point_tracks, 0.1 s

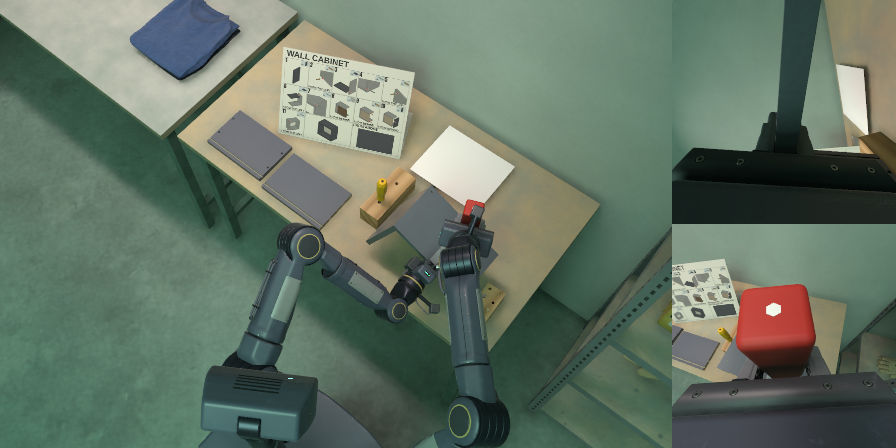R 312 -4 1592, 27 -38 89, 95 26 -18, 42. L 286 64 1830, 65 -69 32, -27 19 94, 16. Base. Camera 1924, -4 -45 -89
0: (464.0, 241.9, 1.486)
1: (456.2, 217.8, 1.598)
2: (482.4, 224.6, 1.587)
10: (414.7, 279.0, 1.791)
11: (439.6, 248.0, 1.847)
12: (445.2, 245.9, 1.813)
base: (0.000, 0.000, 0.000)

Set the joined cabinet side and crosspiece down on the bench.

0: (463.9, 242.0, 1.485)
1: (458.3, 218.3, 1.596)
2: (480.2, 224.1, 1.587)
10: (411.5, 275.7, 1.790)
11: (437.6, 244.0, 1.837)
12: (440.2, 242.3, 1.818)
